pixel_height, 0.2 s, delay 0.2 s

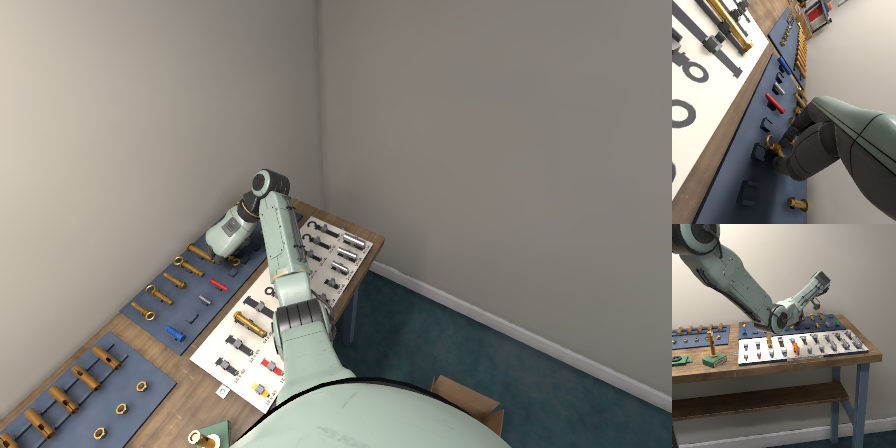R -296 724 513, -31 92 25, -69 -4 -72, 8, tips 18 37 149, 21 76 150, 8 53 90, -13 49 80. Base. Camera 752, 0 76 65, 100 0 0

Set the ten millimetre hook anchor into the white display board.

R228255024499500500492t501507500i500492500m500500500r500500500 B500500500
